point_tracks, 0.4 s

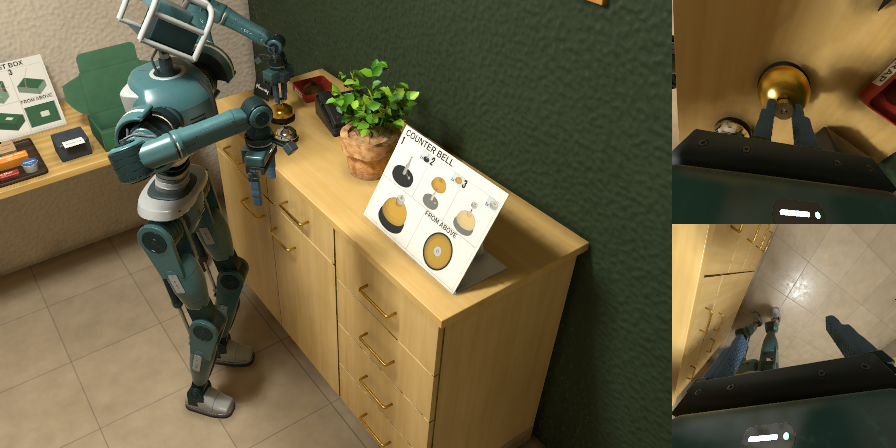R -178 -93 1668, 3 79 61, -20 60 -77, 110. L -205 -467 2472, 3 80 61, 71 -45 55, 24. Base. Camera 1223, -3 -79 -61
0: (259.3, 144.5, 1.594)
1: (271.1, 171.7, 1.718)
2: (256.2, 200.9, 1.618)
10: (277.0, 66.8, 2.399)
11: (284.2, 95.1, 2.484)
12: (275.3, 99.2, 2.460)
base: (0.000, 0.000, 0.000)

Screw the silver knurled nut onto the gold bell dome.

10: (277.0, 67.5, 2.401)
11: (281.8, 96.9, 2.479)
12: (277.8, 98.8, 2.468)
